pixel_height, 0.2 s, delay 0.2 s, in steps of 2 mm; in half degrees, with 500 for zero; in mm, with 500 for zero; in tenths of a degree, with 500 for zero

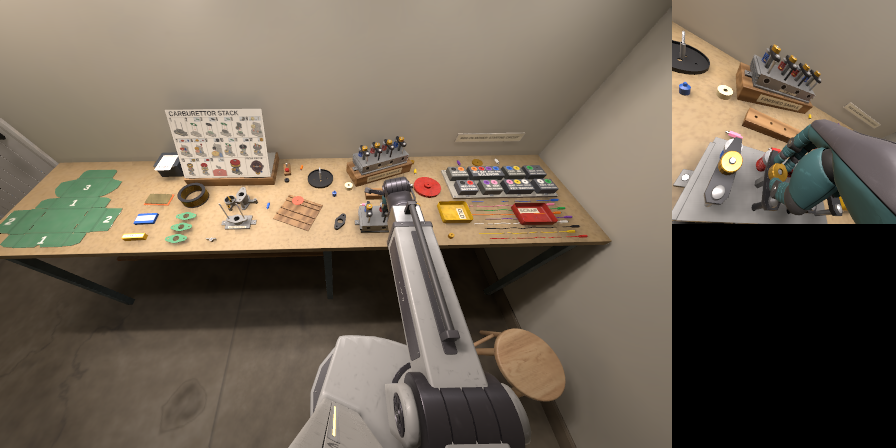R 205 702 591, -2 100 -1, 34 2 94, 16, tips 16 32 122, 24 63 123, 6 64 122, -8 28 65, -16 31 57. Base. Camera 1678, 0 82 58, 100 0 0

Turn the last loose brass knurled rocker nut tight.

R385204488499597498485t502518493i498489497m500492497r500500498l501500501 B500500500
